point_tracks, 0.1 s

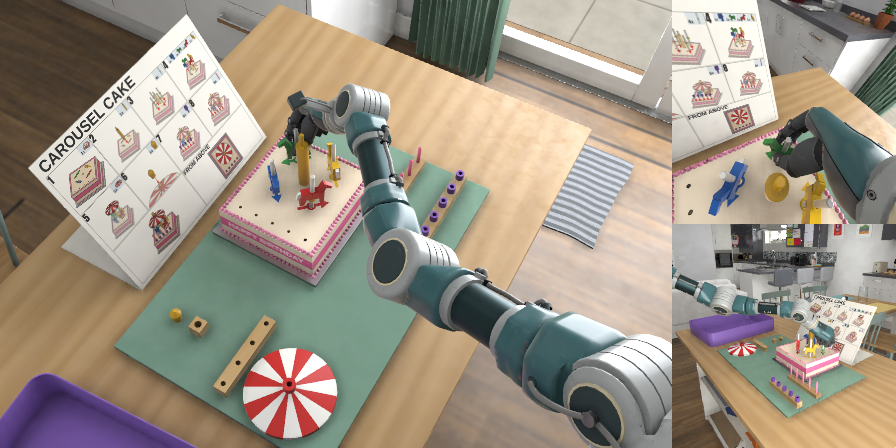R -77 -148 1336, -43 62 66, -20 -78 59, 9, tips 15 35 124, 24 59 126, 6 59 126, -10 43 56, -22 42 51. Base. Camera 1143, 0 -57 -82
0: (320.6, 96.6, 1.257)
1: (295.2, 149.5, 1.327)
2: (292.5, 138.2, 1.345)
3: (0.015, 0.035, 0.124)
4: (0.024, 0.059, 0.126)
5: (0.006, 0.059, 0.126)
6: (-0.010, 0.043, 0.056)
7: (-0.022, 0.042, 0.051)
base: (0.000, 0.000, 0.000)

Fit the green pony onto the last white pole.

0: (320.6, 96.8, 1.257)
1: (295.2, 149.4, 1.328)
2: (292.6, 138.8, 1.345)
3: (0.015, 0.034, 0.124)
4: (0.024, 0.060, 0.126)
5: (0.006, 0.060, 0.126)
7: (-0.022, 0.041, 0.051)
